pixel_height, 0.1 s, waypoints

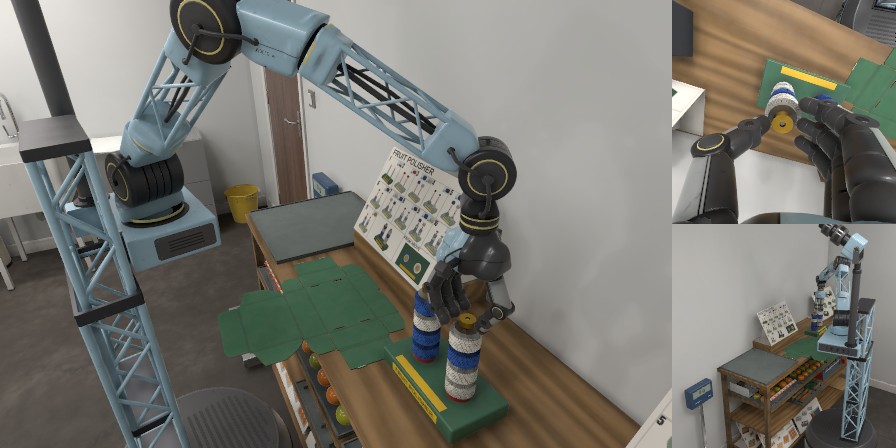R 214 503 606, 0 100 0, -63 0 78, 35, tips 0 -30 175, 30 27 178, 0 28 178, -30 27 178. Base. Camera 740, -2 45 89, 100 5 0

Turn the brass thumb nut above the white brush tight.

R467313237500501500499t500499500i500500500m500499500r500500499 B500500500
